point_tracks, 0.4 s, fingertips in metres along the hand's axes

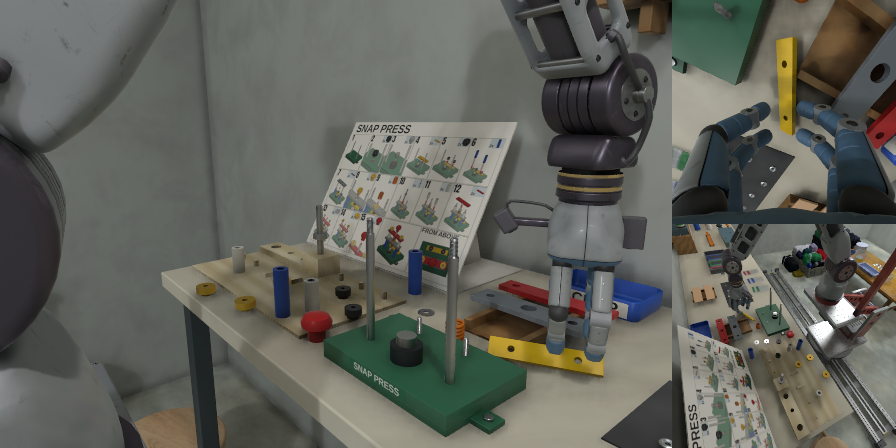R 260 121 521, 2 98 22, 43 -21 88, 29, tips 18 -22 146, 18 22 147, -18 22 147, -18 -23 147. Camera 1104, -2 -97 -22
0: (583.7, 226.8, 0.494)
1: (573.7, 343.5, 0.500)
2: (573.1, 325.2, 0.542)
3 thumb: (0.018, -0.022, 0.146)
4 index: (0.018, 0.022, 0.147)
5 middle: (-0.018, 0.022, 0.147)
6 ring: (-0.018, -0.023, 0.147)

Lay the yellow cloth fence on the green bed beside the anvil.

0: (581.4, 248.8, 0.504)
1: (571.6, 363.1, 0.509)
2: (571.3, 343.4, 0.552)
5 middle: (-0.018, 0.022, 0.146)
